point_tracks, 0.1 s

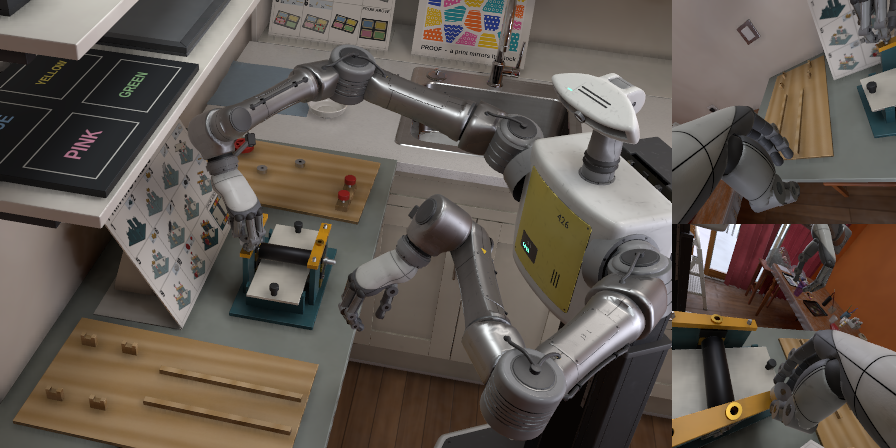R -185 29 1746, -6 80 60, 56 53 -64, 19, tips 16 34 133, 26 69 135, 6 70 135, -11 47 60. L 58 163 1542, -6 79 60, 95 -13 27, 30, tips 15 -28 134, 25 -74 135, 7 -73 135, -11 -74 131. Base. Camera 1235, 6 -80 -60
0: (244.6, 189.1, 1.674)
1: (240.6, 231.8, 1.759)
2: (249.7, 241.9, 1.734)
3: (0.016, 0.034, 0.133)
4: (0.026, 0.069, 0.135)
5: (0.006, 0.070, 0.135)
6: (-0.011, 0.047, 0.060)
10: (372.5, 262.1, 1.470)
11: (379.6, 310.3, 1.549)
12: (353.9, 314.7, 1.536)
13: (0.015, -0.028, 0.134)
14: (0.025, -0.074, 0.135)
15: (0.007, -0.073, 0.135)
16: (-0.011, -0.074, 0.131)
base: (0.000, 0.000, 0.000)

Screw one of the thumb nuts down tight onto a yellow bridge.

0: (244.3, 191.7, 1.678)
1: (242.0, 236.1, 1.758)
2: (247.6, 242.3, 1.743)
3: (0.014, 0.051, 0.127)
4: (0.024, 0.061, 0.133)
5: (0.006, 0.059, 0.130)
10: (372.5, 262.1, 1.470)
11: (379.5, 310.4, 1.549)
12: (353.8, 314.8, 1.536)
